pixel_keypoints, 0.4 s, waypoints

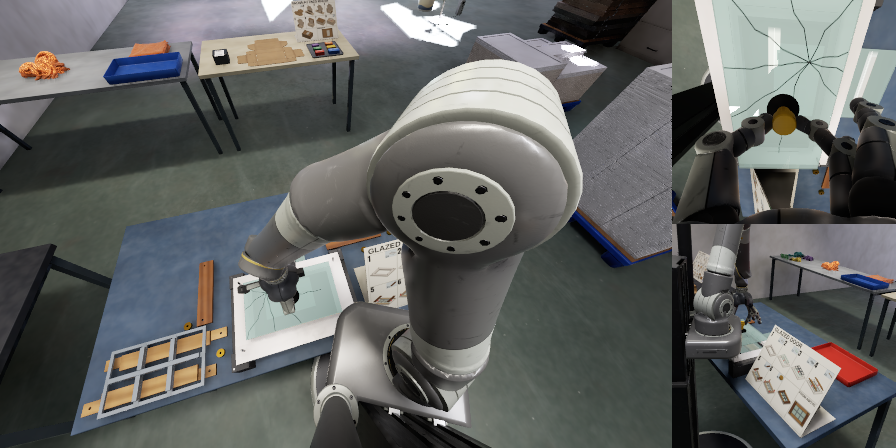R -148 210 693, -1 52 85, -27 -82 50, 25, tips 0 -25 175, 30 95 176, 0 23 178, -30 97 176. Base. Head 11 57. Camera 1680, 0 -54 -84

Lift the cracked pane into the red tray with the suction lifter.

R443577478452603487450589476t500532486i500500499m500452472r500500500 B500500500 E500500
